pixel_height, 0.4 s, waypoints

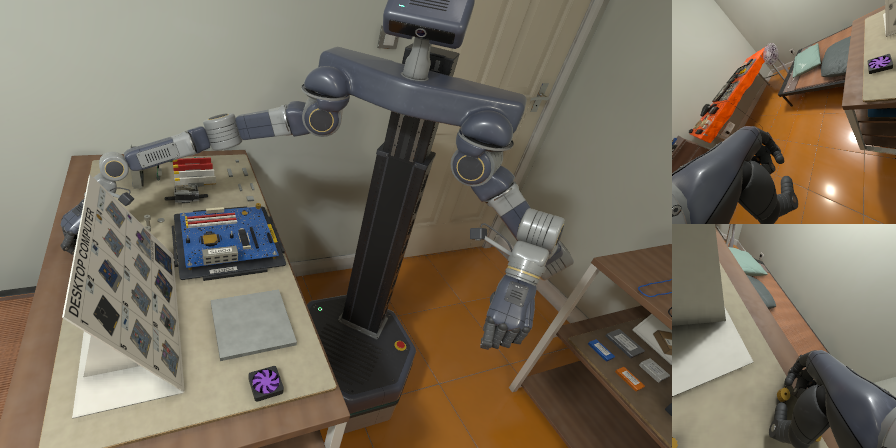R -558 785 851, 0 100 0, -64 0 -77, 15, tips 17 26 106, 17 68 108, 6 43 74, -10 40 66, -21 39 60. L 382 615 527, 0 100 0, 43 0 90, 10, tips 18 -29 107, 17 -64 108, 6 -44 74, -10 -40 66, -22 -39 59. Base. Camera 797, 8 58 81, 99 -14 0

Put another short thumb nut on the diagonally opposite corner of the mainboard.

R087248012500500500491t501505501i501491500m500500500r500500501l500500501 L484338182500500500501t500500500i500500500m500500500r500500500l500500500 B500500500
